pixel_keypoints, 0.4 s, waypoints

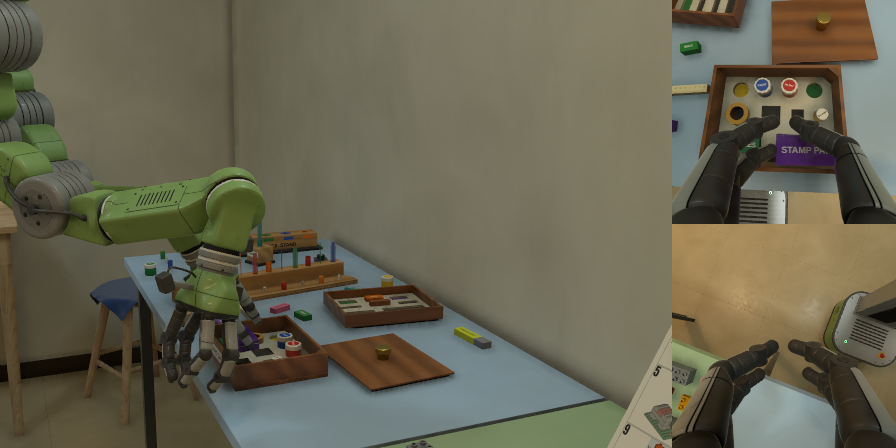R -205 211 1101, -24 97 -4, -71 -15 68, 10, tips 18 -13 147, 18 13 147, -18 29 147, -18 -31 147. L -165 176 1432, 44 80 41, 39 24 -89, 10, tips 18 13 147, 18 -13 147, -18 -15 146, -18 70 145. Base. Camera 572, 1 -98 -21

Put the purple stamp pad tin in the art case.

R375599500361729498347719501t500500500i500501501m500500500r500500500 L376569500411648502407642498t500500500i500499500m500509497r500491502 B500500500
